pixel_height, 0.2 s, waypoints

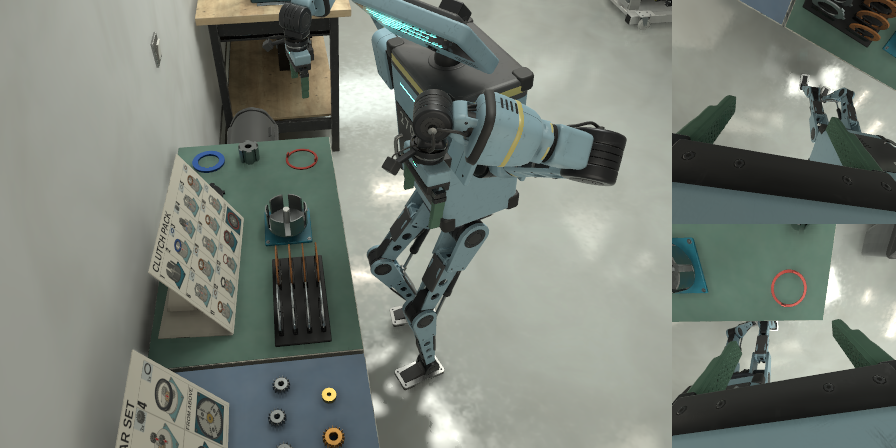R -120 911 1488, 0 100 0, -32 0 95, 110. L 163 772 814, 0 100 0, -32 0 95, 110. Base. Camera 1217, -1 71 70, 100 1 0

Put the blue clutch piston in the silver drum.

R300083308500500500500 L422201446500500500500 B531517566
